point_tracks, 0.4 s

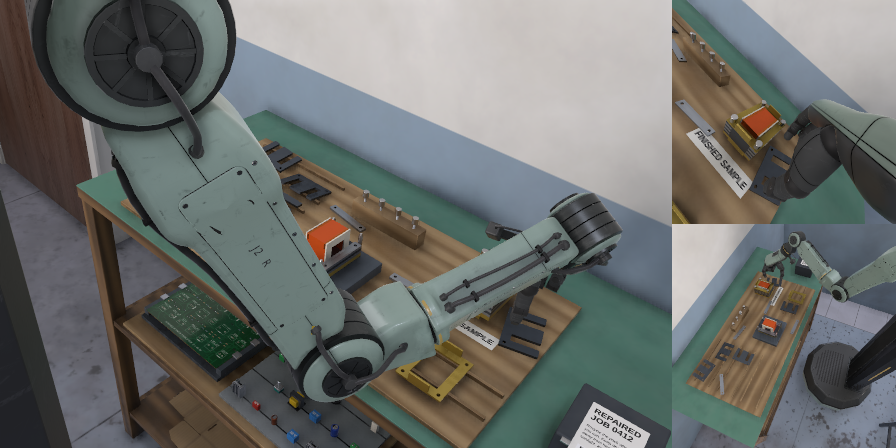R 300 114 1000, -15 78 61, 41 -52 76, 51, tips 20 8 149, 20 104 150, 8 52 90, -13 49 80. Base. Camera 744, 9 -80 -59
0: (549.1, 236.6, 0.927)
1: (518.4, 307.8, 0.973)
2: (526.4, 281.1, 1.027)
3: (0.020, 0.008, 0.149)
4: (0.020, 0.104, 0.150)
5: (0.008, 0.052, 0.090)
6: (-0.013, 0.049, 0.080)
base: (0.000, 0.000, 0.000)

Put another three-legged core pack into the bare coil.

0: (544.8, 248.2, 0.940)
1: (515.7, 318.3, 0.986)
2: (523.6, 291.2, 1.040)
